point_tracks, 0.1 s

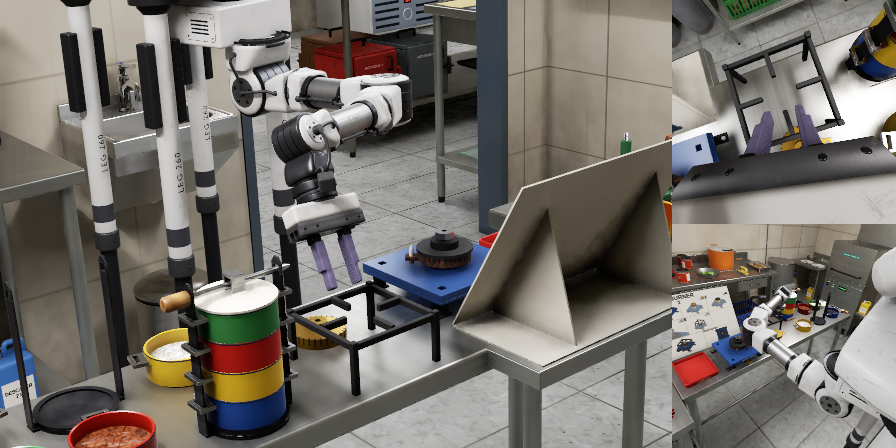R 10 82 1673, 30 94 -15, -86 21 -46, 32. Camera 760, -5 -94 -34
0: (317.7, 202.2, 1.690)
1: (356.7, 273.7, 1.684)
2: (326.9, 281.6, 1.661)

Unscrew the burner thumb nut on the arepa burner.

0: (329.0, 187.2, 1.694)
1: (362.8, 261.2, 1.685)
2: (328.8, 267.3, 1.668)
